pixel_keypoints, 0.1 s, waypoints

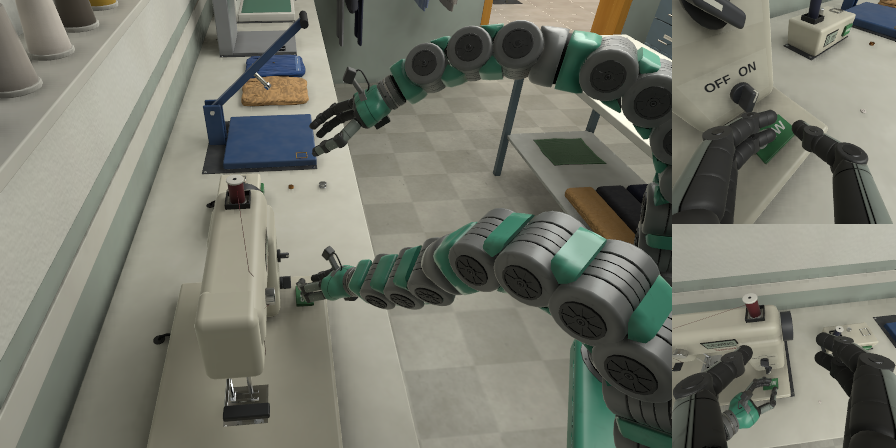R -31 -167 965, -82 46 34, -2 -61 79, 70, tips 0 -44 146, 12 43 147, -12 43 147. L -56 132 1117, -62 10 78, 67 -45 59, 16, tips 0 17 146, 12 -16 146, -12 -16 147. Camera 870, 1 -79 -61

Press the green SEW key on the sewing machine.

R535319500484388498484353502t500500500i500500500m500500500 L519590435493578450472603432t500514500i500485500m500486500
